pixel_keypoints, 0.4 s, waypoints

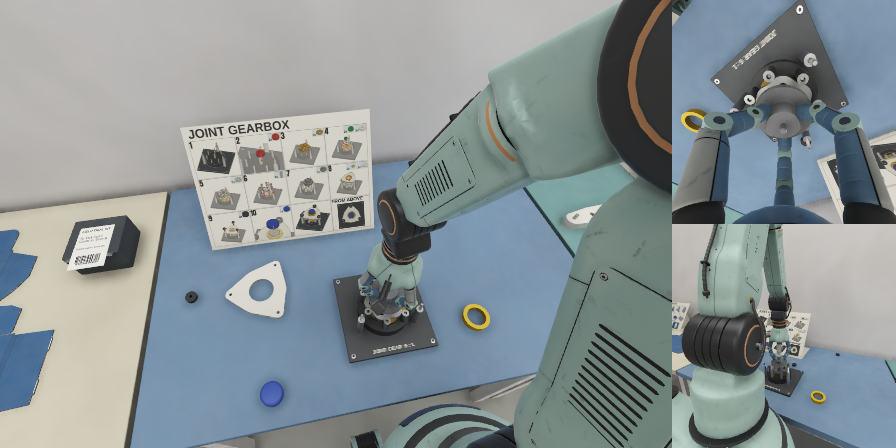R 103 133 640, 0 60 80, -59 -64 49, 33, tips 0 -25 147, 20 12 146, -21 13 147. Base. Camera 700, 0 -60 -80

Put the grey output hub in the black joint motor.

R558556514556611517544591506t500511496i487494495m514491494 B500500500
